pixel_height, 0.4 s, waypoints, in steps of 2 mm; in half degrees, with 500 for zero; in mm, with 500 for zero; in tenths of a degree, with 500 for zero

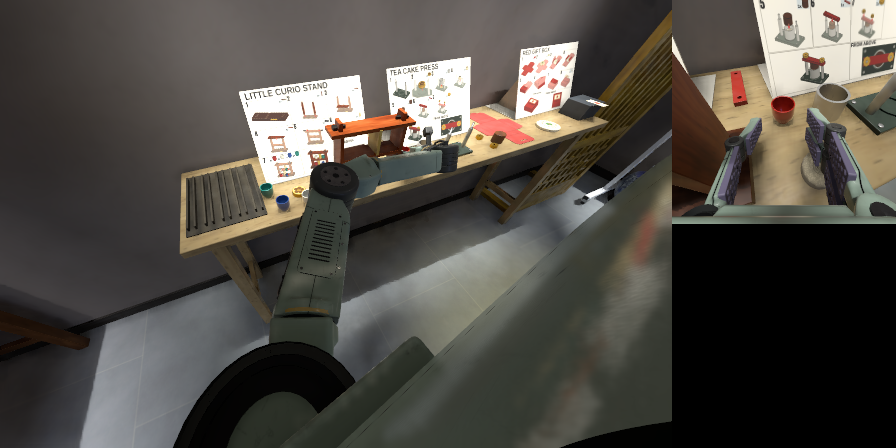R 282 464 750, -5 47 88, 100 0 6, 56. Base. Camera 1328, 0 76 65, 100 0 0

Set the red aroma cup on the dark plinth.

R409152431500500500500 B500500500
